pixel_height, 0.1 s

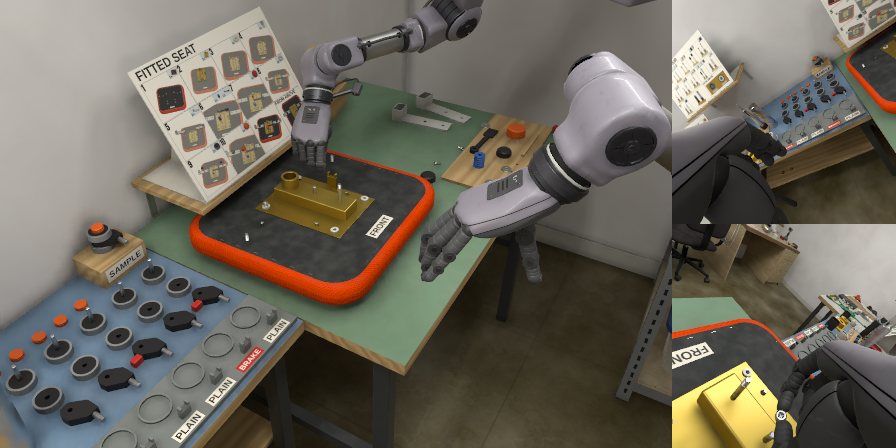R -56 746 1146, 0 100 -5, -21 -4 -98, 0, tips 15 35 108, 22 57 110, 5 44 72, -11 40 64, -27 37 58. L 155 494 542, -2 100 -9, 97 0 -25, 96, tips 15 12 123, 26 -105 124, 5 -106 125, -16 -106 122, -40 -102 103. Base. Camera 893, -2 62 79, 100 3 0

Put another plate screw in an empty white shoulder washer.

R320176140501487486501t500501499i500499500m500500500r500500501l500500501 L481265399500500500500t500500500i500500500m500500500l500500500 B500500500
